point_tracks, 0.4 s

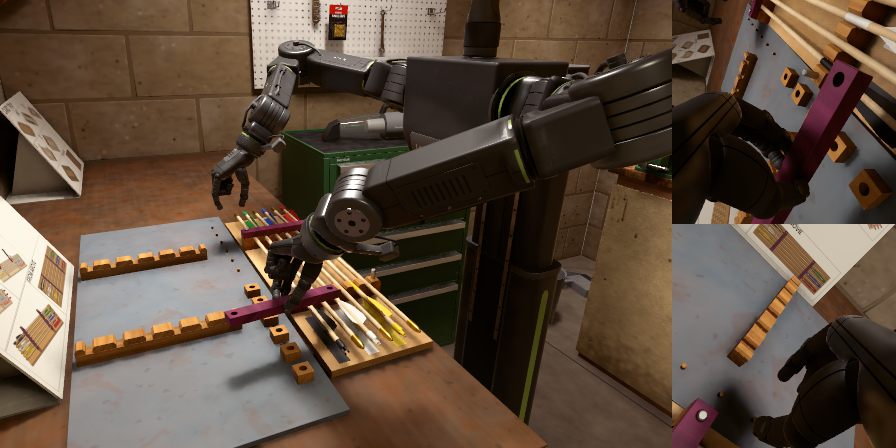R -225 -44 1026, -1 93 36, -90 15 -41, 20, tips 12 16 105, 12 63 106, 5 36 62, -8 33 55, -18 33 50. L -72 109 687, -38 91 16, 43 32 -84, 17, tips 13 -26 104, 19 -57 104, 6 -55 105, -8 -34 48, -18 -35 43. Base. Camera 445, 1 -93 -36
0: (226.0, 146.7, 0.982)
1: (239.1, 201.1, 1.034)
2: (220.3, 203.6, 1.017)
3: (0.012, 0.016, 0.105)
4: (0.012, 0.063, 0.106)
5: (0.005, 0.036, 0.062)
6: (-0.008, 0.033, 0.055)
7: (-0.018, 0.033, 0.050)
10: (315.9, 222.7, 0.668)
11: (289.1, 305.3, 0.671)
12: (280.3, 293.3, 0.703)
13: (0.013, -0.026, 0.104)
14: (0.019, -0.057, 0.104)
15: (0.006, -0.055, 0.105)
16: (-0.008, -0.034, 0.048)
17: (-0.018, -0.035, 0.043)
base: (0.000, 0.000, 0.000)

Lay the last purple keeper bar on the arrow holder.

0: (225.8, 146.7, 0.982)
1: (239.0, 201.1, 1.034)
2: (220.1, 203.5, 1.017)
5: (0.005, 0.036, 0.063)
6: (-0.008, 0.034, 0.055)
7: (-0.017, 0.033, 0.050)
10: (348.4, 200.4, 0.757)
11: (322.9, 271.5, 0.767)
12: (317.3, 265.8, 0.786)
13: (0.012, -0.040, 0.100)
14: (0.019, -0.055, 0.104)
15: (0.005, -0.044, 0.101)
16: (-0.009, -0.035, 0.047)
17: (-0.017, -0.034, 0.044)
